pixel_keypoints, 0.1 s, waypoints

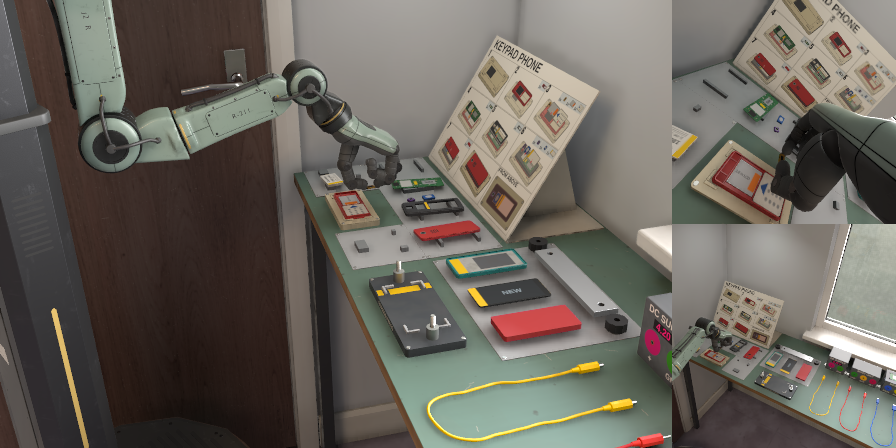R 69 -66 1498, 4 89 44, 97 -14 19, 3, tips 23 40 129, 25 71 131, 8 53 81, -13 50 72. Camera 667, -4 -89 -45

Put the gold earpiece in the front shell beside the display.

R515359523513446524521445521t500503499i500497499m500500500r500500500
